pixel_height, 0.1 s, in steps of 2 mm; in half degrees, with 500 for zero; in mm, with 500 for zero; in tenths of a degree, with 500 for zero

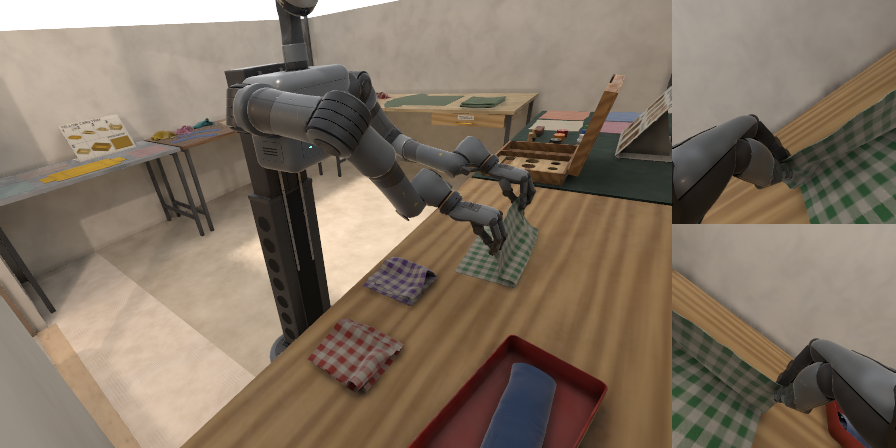R 341 476 703, 32 93 -19, 74 -37 -56, 0, tips 17 42 124, 24 52 125, 6 48 125, -13 48 121. L 500 476 904, 27 93 -26, -74 37 56, 0, tips 14 -42 124, 24 -51 125, 6 -52 125, -13 -48 121. Base. Camera 1379, -5 47 88, 99 11 0

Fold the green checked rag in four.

R485246445498500498500t503526488i499481492m500492495r500500500 L513206445498500498500t506472487i498517492m500509495r500500500 B500500500
